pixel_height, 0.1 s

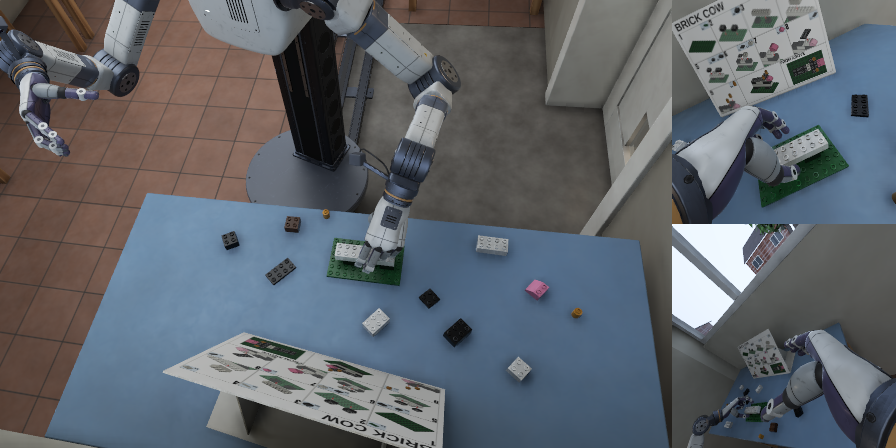R -548 661 643, 93 19 -30, -31 3 -95, 96, tips 15 -12 123, 21 106 124, 4 106 125, -13 107 122, -28 104 102. L -24 945 487, -33 95 -2, 21 9 97, 52, tips 15 -13 125, 24 -80 126, 6 -80 125, -10 -40 65, -22 -40 59. Base. Camera 1002, -8 86 51, 100 9 0

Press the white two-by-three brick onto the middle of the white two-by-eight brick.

R075118341 L365249084500491500502t500501500i500499500m500499500r500500501l500500501 B500500500
